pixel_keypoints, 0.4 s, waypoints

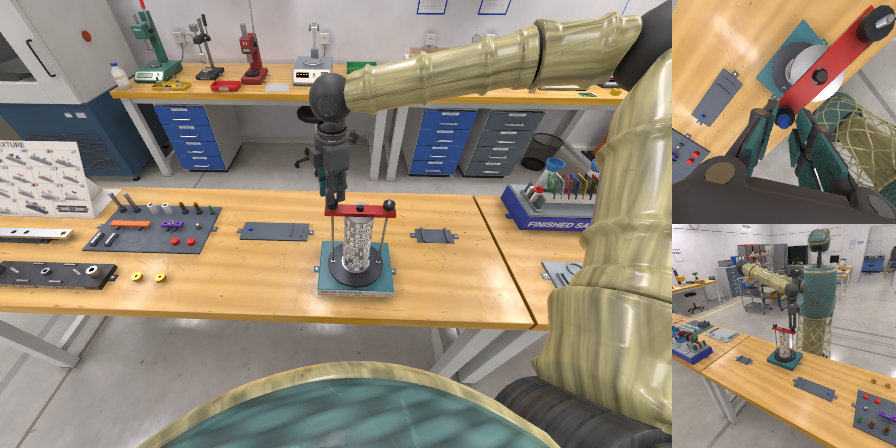R -9 -80 677, 0 70 72, 41 66 -63, 26. Base. Head -15 46. Camera 781, 0 -69 -72

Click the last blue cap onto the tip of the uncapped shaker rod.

R489362460486421470494439460 B500500500
